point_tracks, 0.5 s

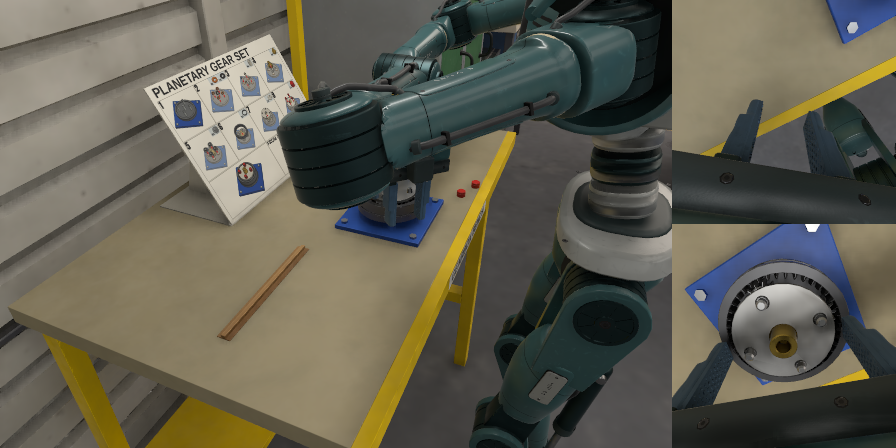R 107 -85 992, 3 83 56, 66 -44 61, 104. L 108 -16 799, 1 84 54, 93 -20 29, 40. Base. Camera 563, -4 -83 -55
0: (392.3, 120.5, 0.925)
1: (370.5, 191.8, 0.954)
2: (409.0, 167.0, 1.029)
10: (409.1, 141.2, 0.733)
11: (421.2, 208.9, 0.808)
12: (386.7, 216.5, 0.790)
base: (0.000, 0.000, 0.000)

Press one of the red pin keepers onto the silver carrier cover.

0: (416.2, 101.4, 0.926)
1: (401.8, 168.3, 0.969)
2: (423.9, 154.4, 1.015)
10: (409.2, 141.2, 0.734)
11: (421.3, 208.9, 0.808)
12: (386.7, 216.5, 0.790)
